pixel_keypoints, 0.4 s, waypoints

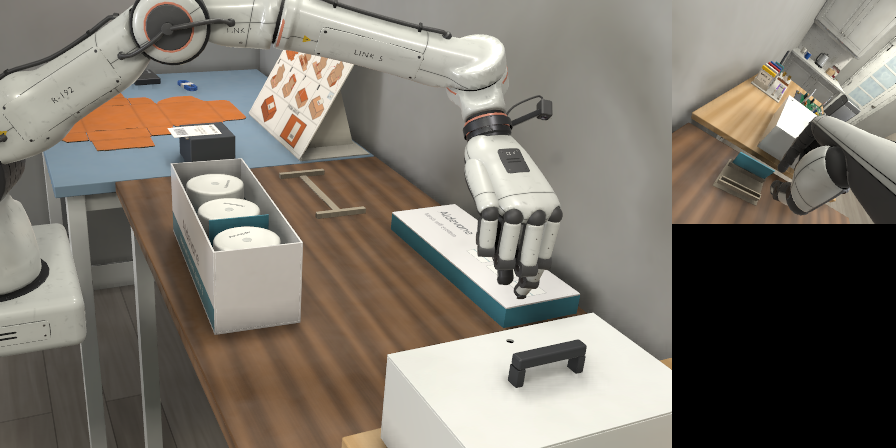R 243 75 1076, -5 93 38, 33 37 -87, 6, tips 21 46 176, 22 85 178, 9 62 106, -14 57 94, -30 55 85. Base. Camera 655, 5 -91 -41

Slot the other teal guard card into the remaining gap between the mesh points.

R727474480709593480721605480t500500500i499501500m500500500r500500500l500500500 B500500500
